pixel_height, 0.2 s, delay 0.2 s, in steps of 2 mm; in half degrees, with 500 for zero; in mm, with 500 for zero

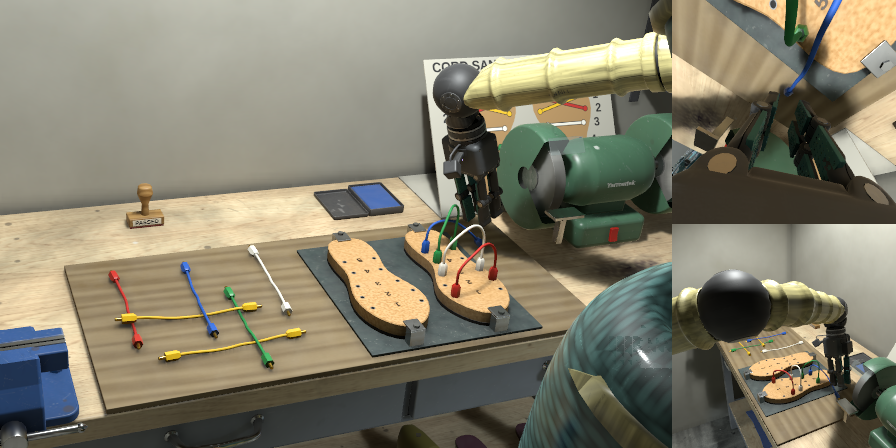R 313 714 1493, 31 95 10, -64 13 76, 24. Camera 1652, 4 46 89, 100 -8 0

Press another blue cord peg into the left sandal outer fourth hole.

R482226450500502500499
